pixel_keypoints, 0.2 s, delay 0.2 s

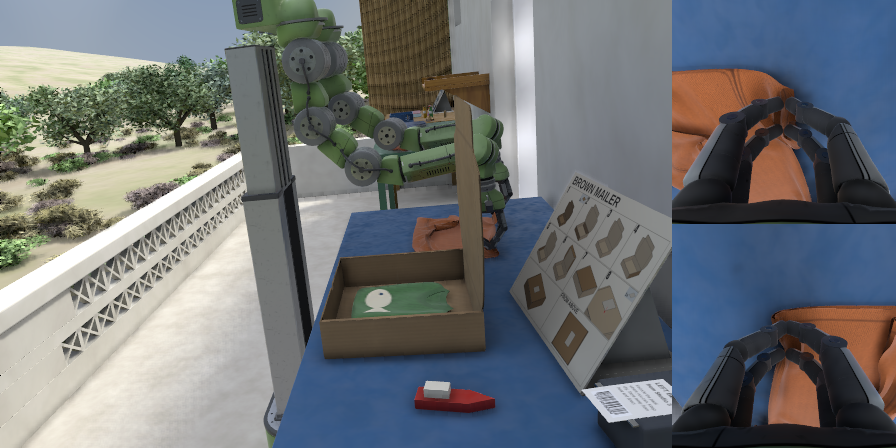R 422 49 1564, 19 95 26, -98 15 16, 0, tips 19 -2 146, 18 7 148, -18 9 147, -18 -7 148. L 511 -51 1824, 19 95 25, 81 0 -58, 0, tips 18 8 147, 18 -8 147, -18 -8 147, -18 8 148. Base. Camera 544, -12 -96 -26

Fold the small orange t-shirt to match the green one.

R643458500653520499646522499t500527482i500460470m500459471r500542469 L643410499653465499647465498t500472482i500540472m500540471r500459470
